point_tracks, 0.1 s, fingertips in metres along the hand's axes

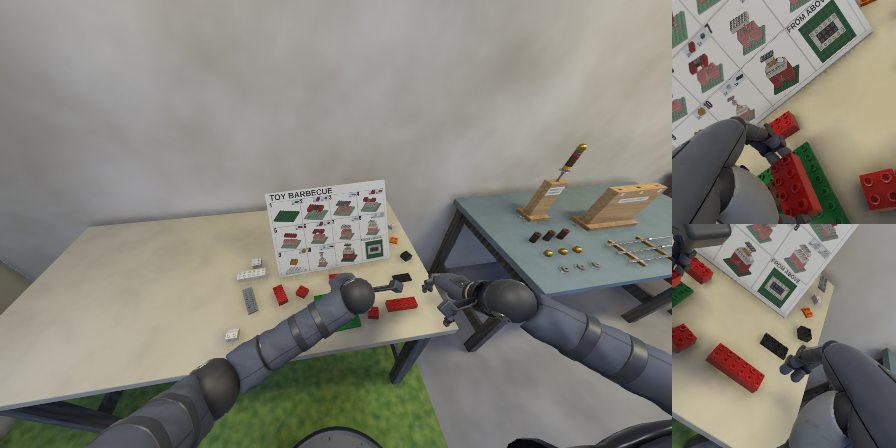R 270 214 598, -1 75 66, -19 -65 73, 82, tips 15 -2 124, 24 95 125, 6 95 125, -10 40 66, -22 39 59. L 38 228 681, 0 75 66, 21 65 -73, 58, tips 16 -11 124, 24 -83 125, 7 -83 125, -10 -43 56, -22 -42 50. Base. Head -8 41. Camera 680, 0 -75 -66
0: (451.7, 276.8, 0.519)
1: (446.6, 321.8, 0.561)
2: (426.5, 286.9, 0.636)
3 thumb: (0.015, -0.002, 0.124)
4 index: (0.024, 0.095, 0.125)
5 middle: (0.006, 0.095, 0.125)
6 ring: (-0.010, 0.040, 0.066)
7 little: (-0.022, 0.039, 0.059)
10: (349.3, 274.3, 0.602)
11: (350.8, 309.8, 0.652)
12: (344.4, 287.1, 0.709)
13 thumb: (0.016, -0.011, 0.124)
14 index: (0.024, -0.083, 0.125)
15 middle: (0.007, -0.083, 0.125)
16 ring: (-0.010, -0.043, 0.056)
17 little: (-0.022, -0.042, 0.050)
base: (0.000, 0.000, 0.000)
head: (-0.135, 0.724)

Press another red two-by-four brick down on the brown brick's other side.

0: (451.7, 276.8, 0.519)
1: (446.6, 321.9, 0.561)
2: (426.5, 286.8, 0.636)
7 little: (-0.021, 0.039, 0.059)
10: (349.1, 276.3, 0.607)
11: (348.9, 309.4, 0.662)
12: (344.0, 291.0, 0.708)
13 thumb: (0.018, -0.044, 0.117)
14 index: (0.023, -0.066, 0.123)
15 middle: (0.006, -0.066, 0.121)
16 ring: (-0.010, -0.044, 0.056)
